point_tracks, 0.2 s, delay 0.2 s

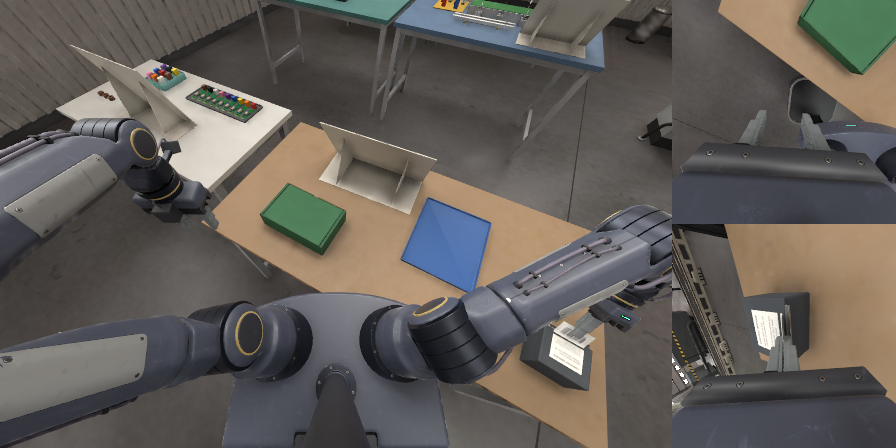R 658 295 611, -37 84 40, 43 -23 87, 0. L -309 -2 511, 0 50 87, 100 0 0, 50. Base. Head 0 60. Camera 775, 0 -50 -87
0: (613.9, 299.9, 0.564)
1: (578.0, 333.3, 0.603)
2: (574.2, 328.6, 0.620)
10: (164.9, 189.2, 0.407)
11: (214.8, 222.3, 0.511)
12: (184.2, 222.2, 0.512)
base: (0.000, 0.000, 0.000)
head: (0.001, 1.050)

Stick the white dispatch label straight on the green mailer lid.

0: (626.6, 301.7, 0.534)
1: (587.9, 336.6, 0.573)
2: (583.7, 331.5, 0.591)
10: (164.9, 189.2, 0.407)
11: (214.9, 222.3, 0.511)
12: (184.3, 222.2, 0.512)
